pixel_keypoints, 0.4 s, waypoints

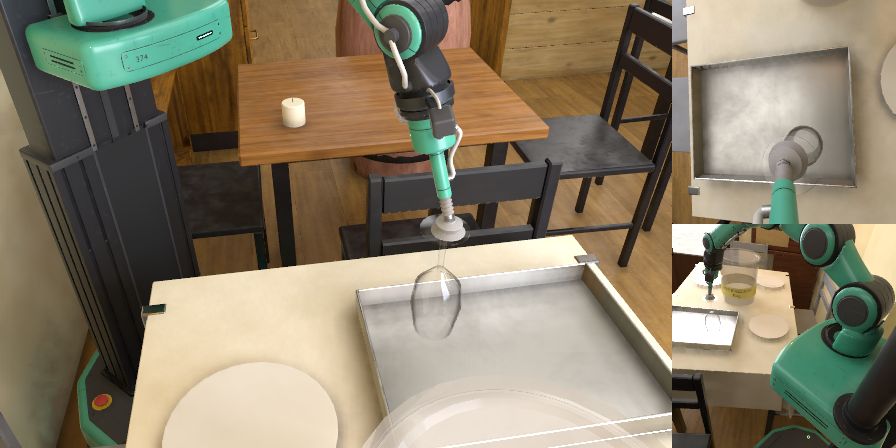R 153 16 759, 26 87 43, -96 29 -1, 0. Camera 682, -2 -81 -59

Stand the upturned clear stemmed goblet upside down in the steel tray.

R595414519621533516607539516
